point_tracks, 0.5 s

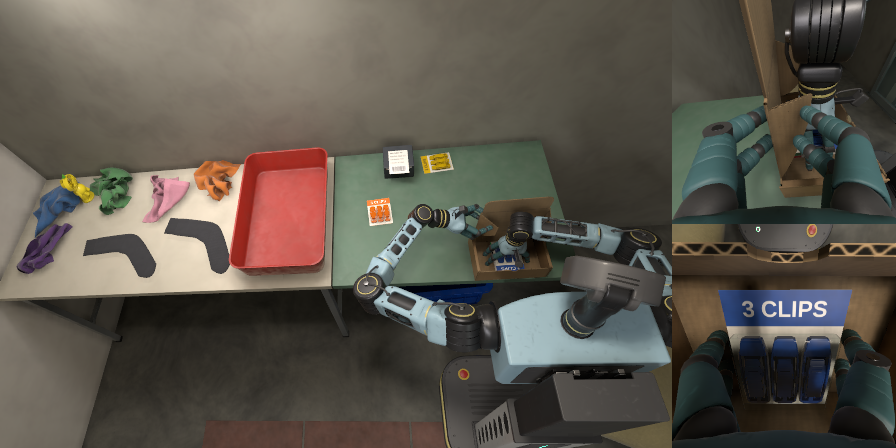R 594 115 1443, 15 50 86, -99 9 12, 112, tips 18 -67 131, 19 67 130, -19 67 131, -19 -67 131. L 486 -3 1351, 98 9 16, -2 92 -39, 27, tips 19 24 131, 19 -19 132, -19 -18 131, -19 18 131. Base. Camera 1390, -15 -50 -85
0: (513.0, 240.0, 1.340)
1: (525.1, 254.4, 1.435)
2: (485.9, 257.3, 1.451)
3: (0.018, -0.067, 0.131)
4: (0.019, 0.067, 0.130)
5: (-0.019, 0.067, 0.131)
6: (-0.019, -0.067, 0.131)
10: (449.2, 218.6, 1.333)
11: (484.6, 228.6, 1.342)
12: (482.9, 215.4, 1.361)
13: (0.019, 0.024, 0.131)
14: (0.019, -0.019, 0.132)
15: (-0.019, -0.018, 0.131)
16: (-0.019, 0.018, 0.131)
base: (0.000, 0.000, 0.000)

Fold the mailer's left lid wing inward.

0: (512.6, 241.0, 1.348)
1: (523.3, 255.6, 1.443)
2: (487.1, 258.3, 1.457)
3: (0.018, -0.063, 0.133)
4: (0.019, 0.065, 0.132)
5: (-0.019, 0.064, 0.132)
6: (-0.019, -0.063, 0.133)
10: (451.7, 221.9, 1.341)
11: (488.2, 224.8, 1.346)
12: (486.9, 218.4, 1.355)
13: (0.019, 0.013, 0.129)
14: (0.019, -0.005, 0.126)
15: (-0.019, -0.005, 0.127)
16: (-0.019, 0.006, 0.127)
